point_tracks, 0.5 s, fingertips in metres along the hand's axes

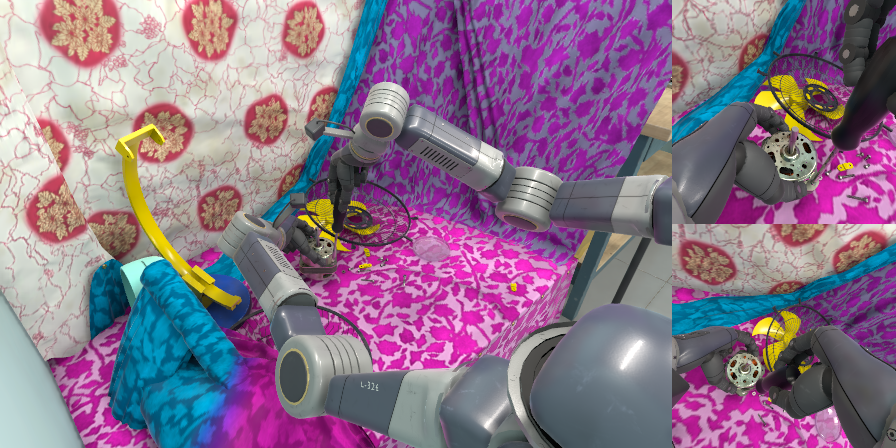R 9 -43 891, -11 88 46, -26 -47 84, 19, tips 16 30 124, 24 63 125, 6 64 125, -10 40 62, -21 40 56. L -43 53 971, 63 50 59, 28 56 -78, 68, tips 15 -6 125, 24 -88 126, 7 -89 126, -11 -43 56, -22 -42 51. Camera 675, -2 -81 -59
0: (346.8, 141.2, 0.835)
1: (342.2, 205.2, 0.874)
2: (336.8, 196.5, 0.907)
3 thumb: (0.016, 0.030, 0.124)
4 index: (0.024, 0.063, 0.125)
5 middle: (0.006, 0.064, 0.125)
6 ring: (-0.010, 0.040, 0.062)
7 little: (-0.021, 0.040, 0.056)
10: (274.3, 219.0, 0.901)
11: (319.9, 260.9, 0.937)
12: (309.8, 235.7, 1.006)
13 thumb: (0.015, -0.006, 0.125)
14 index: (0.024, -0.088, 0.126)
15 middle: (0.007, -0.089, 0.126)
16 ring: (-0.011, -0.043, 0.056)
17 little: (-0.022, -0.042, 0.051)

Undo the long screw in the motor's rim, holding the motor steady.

0: (335.5, 145.6, 0.814)
1: (337.6, 206.7, 0.871)
2: (330.0, 201.2, 0.887)
3 thumb: (0.016, 0.034, 0.123)
4 index: (0.023, 0.062, 0.124)
5 middle: (0.006, 0.058, 0.124)
6 ring: (-0.010, 0.041, 0.057)
7 little: (-0.021, 0.041, 0.053)
10: (274.5, 218.9, 0.901)
11: (319.2, 258.6, 0.943)
12: (310.8, 237.6, 1.000)
13 thumb: (0.019, -0.049, 0.116)
14 index: (0.022, -0.067, 0.124)
15 middle: (0.006, -0.065, 0.120)
17 little: (-0.021, -0.041, 0.051)
